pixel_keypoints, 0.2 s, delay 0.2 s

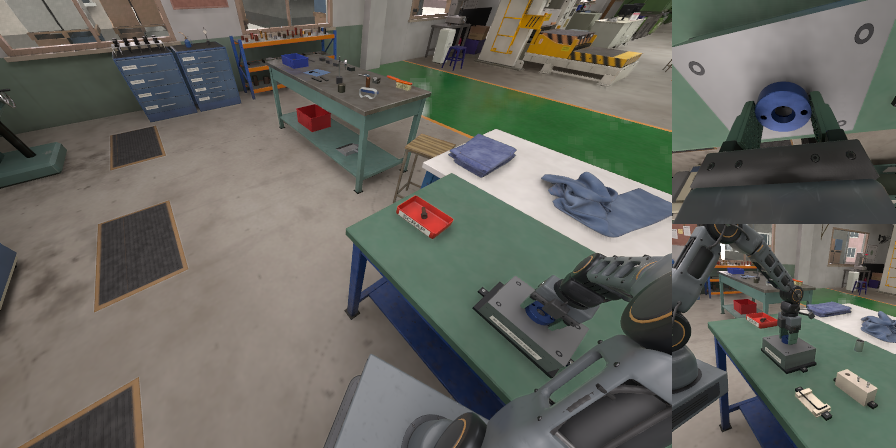R 540 233 589, 0 68 73, 57 60 -56, 59. Base. Camera 684, 0 -68 -73

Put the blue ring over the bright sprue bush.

R736600506688615501716647511 B500500500
